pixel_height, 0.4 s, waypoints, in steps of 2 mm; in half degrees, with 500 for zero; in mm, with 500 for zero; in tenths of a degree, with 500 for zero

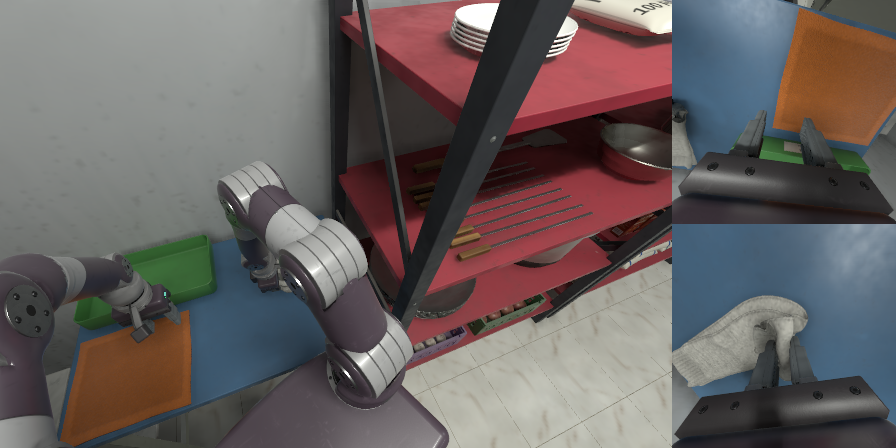R -186 790 436, 3 98 19, 20 18 -96, 20. L -412 674 270, 0 100 1, -93 0 -37, 48. Base. Camera 1630, 0 76 65, 100 0 0

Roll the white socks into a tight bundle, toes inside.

R275282416499500500487 L162321478500500500500 B500500500
